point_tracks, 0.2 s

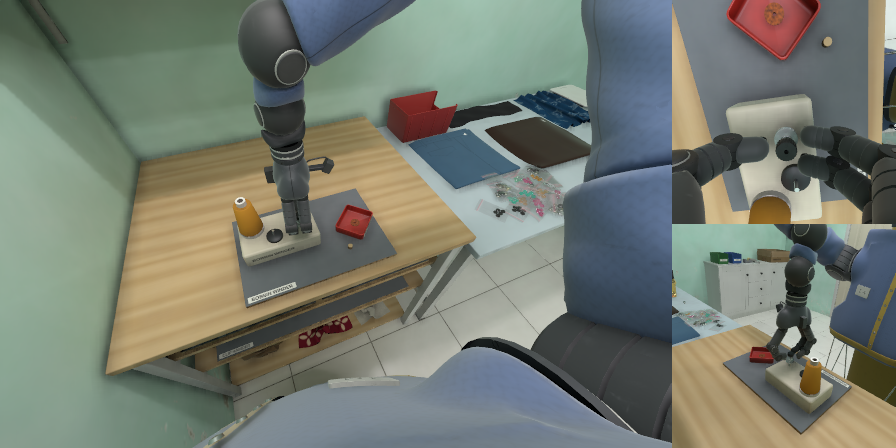R -88 -15 596, 0 63 78, 17 77 -62, 28, tips 0 -26 158, 15 24 160, -15 25 160. Camera 546, 0 -63 -78
0: (291.5, 178.3, 0.503)
1: (297.5, 209.3, 0.611)
2: (299.0, 224.3, 0.582)
3: (0.000, -0.026, 0.158)
4: (0.015, 0.024, 0.160)
5: (-0.015, 0.025, 0.160)

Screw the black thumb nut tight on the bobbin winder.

0: (291.1, 178.3, 0.503)
1: (293.4, 210.3, 0.609)
2: (303.0, 223.1, 0.584)
4: (0.015, 0.025, 0.160)
5: (-0.015, 0.024, 0.160)
